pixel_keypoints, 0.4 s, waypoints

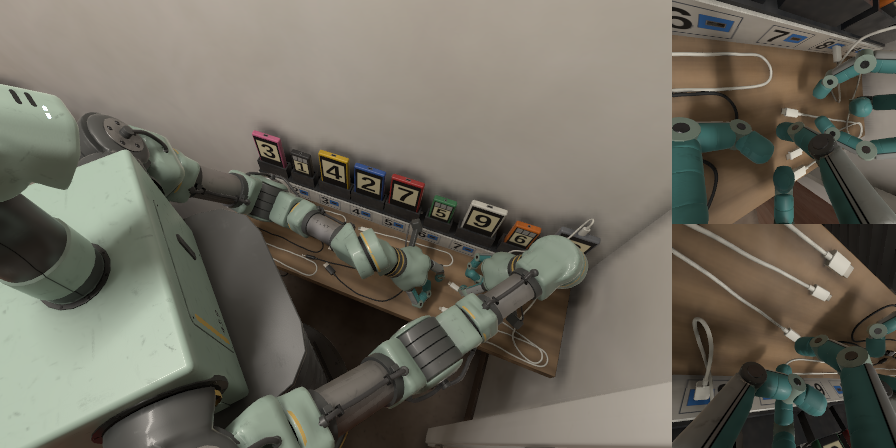R 301 132 890, -29 29 91, -84 -53 -11, 31, tips 0 28 103, 18 10 146, -18 10 147. L 226 120 900, 71 28 64, 69 -40 -60, 10, tips 0 0 146, 16 -10 108, -17 -10 108. Base. Camera 1705, -5 -48 -88

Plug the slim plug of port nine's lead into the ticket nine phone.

R668572506642597504621578503t500501500i500500500m500500499 L567562500606574498593582502i500500501m500500500 B500500500
